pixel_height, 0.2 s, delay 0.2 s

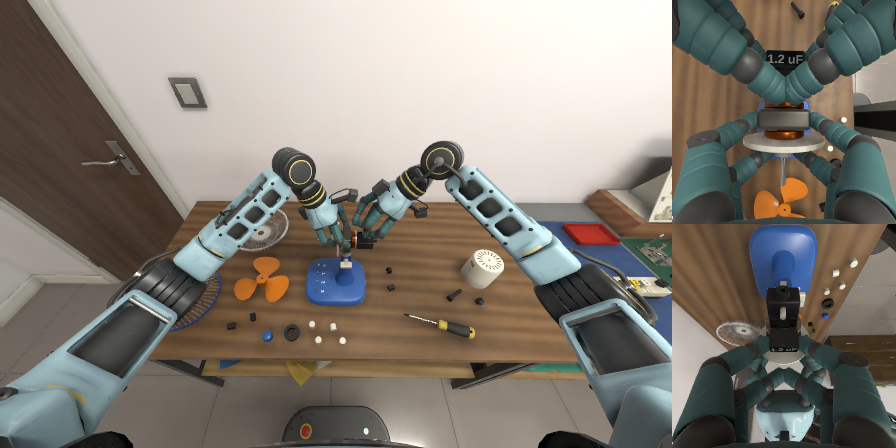R 61 394 365, -60 80 1, -2 0 -100, 21, tips 19 -19 129, 19 19 130, -19 4 125, -19 -5 125. L 9 440 367, 41 91 0, -2 1 -100, 46, tips 19 31 130, 19 -31 131, -19 -17 128, -19 16 128. Base. Head 0 47. Camera 680, 0 73 68, 100 0 0

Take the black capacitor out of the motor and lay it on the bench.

R375253257500513500485t500537477i500450458m500466470r500534470 L339236239500500500484t500476493i500538485m500519491r500482492 B500500500
